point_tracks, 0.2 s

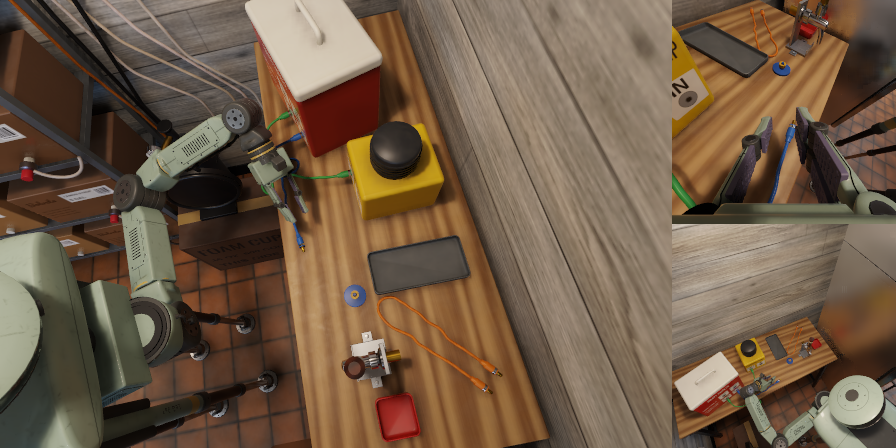R -99 -33 849, 44 83 34, -78 54 -32, 30. Base. Camera 1767, -9 -33 -94
0: (269.8, 165.6, 0.808)
1: (302.7, 204.1, 0.857)
2: (286.0, 214.8, 0.841)
base: (0.000, 0.000, 0.000)

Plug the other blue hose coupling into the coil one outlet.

0: (281.9, 178.5, 0.841)
1: (305.5, 220.4, 0.885)
2: (287.4, 227.4, 0.870)
